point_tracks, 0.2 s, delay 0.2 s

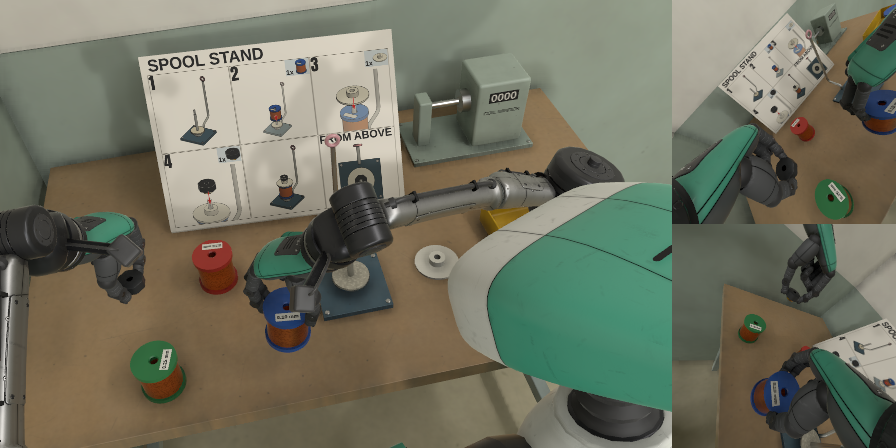R -64 112 823, 5 70 72, -90 -28 34, 51, tips 16 13 124, 24 79 125, 6 80 125, -10 43 56, -22 42 51. L -260 72 794, 6 69 72, -19 72 -67, 15, tips 14 -26 124, 15 -66 125, 6 -45 62, -10 -43 56, -22 -42 51. Base. Camera 795, -5 -69 -72
0: (275.3, 247.0, 0.737)
1: (310.1, 317.1, 0.811)
2: (262.9, 299.3, 0.835)
3: (0.016, 0.013, 0.124)
4: (0.024, 0.079, 0.125)
5: (0.006, 0.080, 0.125)
6: (-0.010, 0.043, 0.056)
7: (-0.022, 0.042, 0.051)
10: (98.9, 213.7, 0.707)
11: (124.5, 290.7, 0.783)
12: (135.5, 269.4, 0.806)
13: (0.014, -0.026, 0.124)
14: (0.015, -0.066, 0.125)
15: (0.006, -0.045, 0.062)
16: (-0.010, -0.043, 0.056)
17: (-0.022, -0.042, 0.051)
base: (0.000, 0.000, 0.000)

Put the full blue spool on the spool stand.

0: (276.5, 209.5, 0.709)
1: (307.1, 283.8, 0.786)
2: (268.3, 269.9, 0.805)
3: (0.018, 0.045, 0.117)
4: (0.022, 0.063, 0.122)
5: (0.006, 0.066, 0.122)
6: (-0.010, 0.044, 0.055)
7: (-0.021, 0.042, 0.051)
10: (99.1, 213.6, 0.707)
11: (127.0, 286.1, 0.787)
12: (133.5, 273.6, 0.801)
13: (0.016, -0.040, 0.121)
14: (0.017, -0.053, 0.121)
16: (-0.010, -0.042, 0.056)
17: (-0.021, -0.041, 0.051)
